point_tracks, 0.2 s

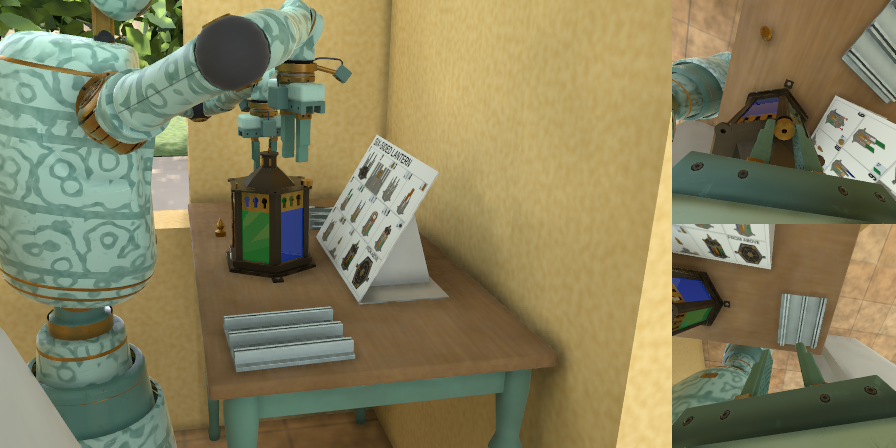R -70 -122 1193, -3 96 29, 57 25 -78, 34. L -167 -134 1623, -2 96 29, 92 -10 37, 26. Base. Camera 1336, 2 -96 -29
0: (294.9, 80.7, 1.159)
1: (285.9, 149.1, 1.214)
2: (302.4, 154.4, 1.172)
10: (262.9, 114.1, 1.588)
11: (272.9, 164.9, 1.632)
12: (254.1, 166.2, 1.615)
base: (0.000, 0.000, 0.000)

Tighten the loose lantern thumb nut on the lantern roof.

0: (294.7, 80.6, 1.159)
1: (285.8, 149.0, 1.214)
2: (302.3, 154.3, 1.172)
10: (262.8, 113.8, 1.588)
11: (267.4, 165.0, 1.628)
12: (259.5, 165.7, 1.618)
